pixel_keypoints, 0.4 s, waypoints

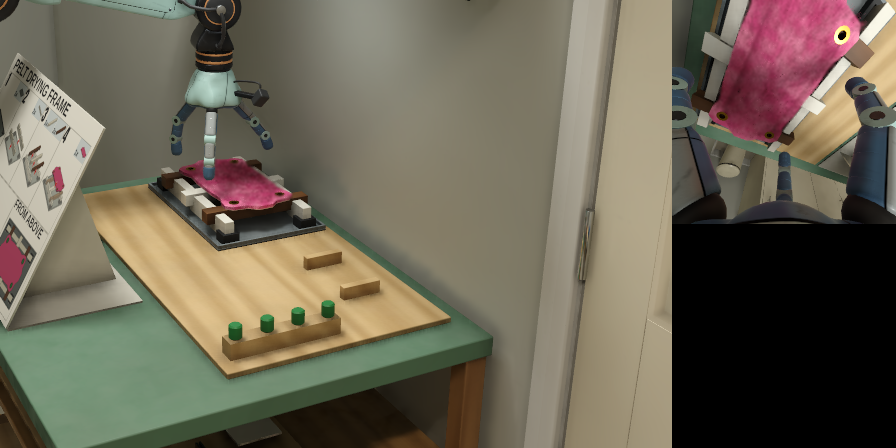R -203 -113 1858, -5 93 37, -85 16 -50, 142, tips 0 -101 136, 69 41 147, -62 37 146. Base. Camera 732, 3 -92 -39

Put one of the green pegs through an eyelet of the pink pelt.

R378287499413384495339400502t500531511i490493500m512492500 B500500500
